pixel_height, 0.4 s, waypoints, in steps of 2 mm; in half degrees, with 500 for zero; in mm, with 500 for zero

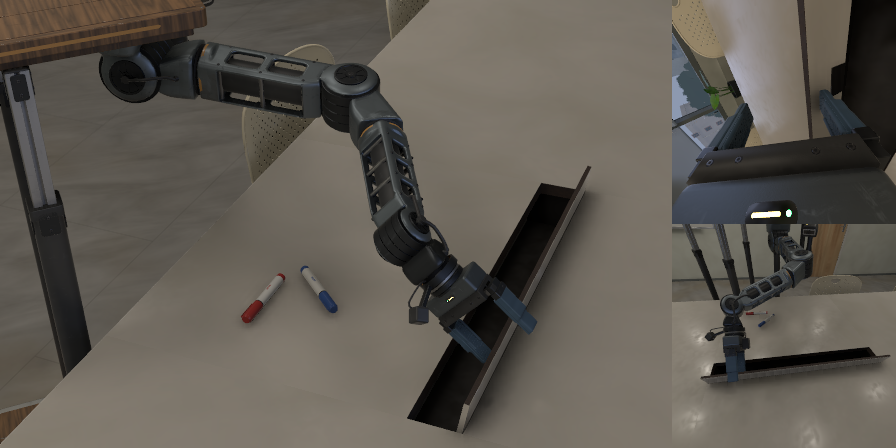R 213 1102 1351, 69 66 -31, -60 75 27, 94. Camera 1941, -2 55 84, 100 4 0

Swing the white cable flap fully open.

R508329428499499497500
